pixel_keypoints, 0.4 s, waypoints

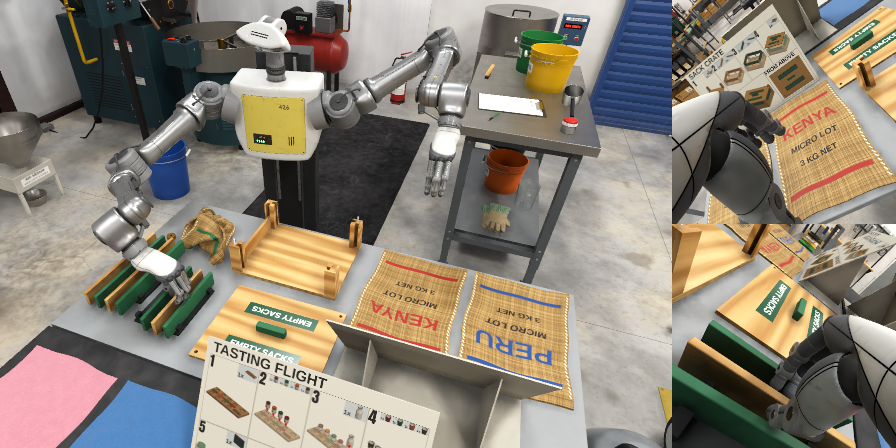R -421 182 1178, 8 82 57, 94 13 -32, 14, tips 16 35 134, 25 66 135, 7 66 135, -11 67 132. L 273 -124 1254, -3 80 60, 27 -57 78, 104, tips 9 10 133, 25 -112 135, 6 -113 135, -11 -113 131. Base. Camera 918, 2 -80 -60

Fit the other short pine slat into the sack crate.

R327550501334600502347605500t500501499i500499500m500500500r500500500 L602375500597417500593450500 B500500500
